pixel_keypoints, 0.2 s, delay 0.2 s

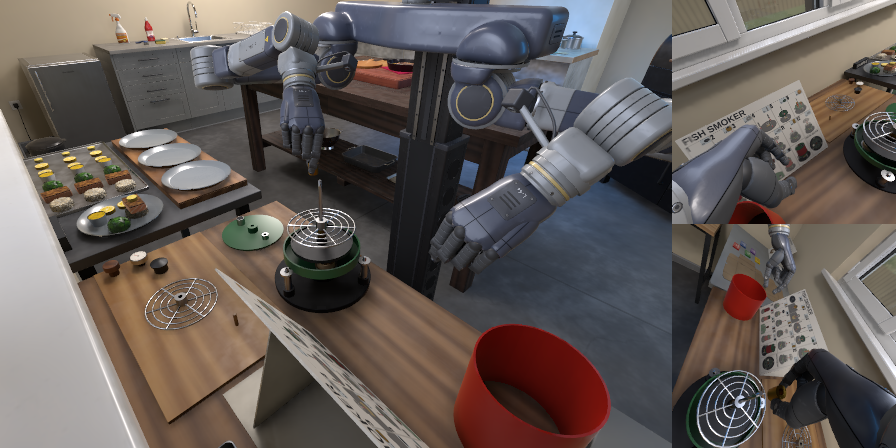R -50 -117 676, -6 83 55, 21 55 -81, 5, tips 17 33 124, 16 61 126, 7 45 63, -10 43 57, -22 42 51. L 155 37 483, -19 58 79, 86 -29 41, 9, tips 15 -30 124, 15 -64 126, 6 -44 74, -10 -40 66, -21 -39 60. Base. Camera 582, 0 -83 -56

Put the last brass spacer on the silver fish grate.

R479319512476410505478416512t499507498i501493498m500500500r500500500l501499501 L657455500t500500500i500500500m500501500r500500500l500500499 B500500500
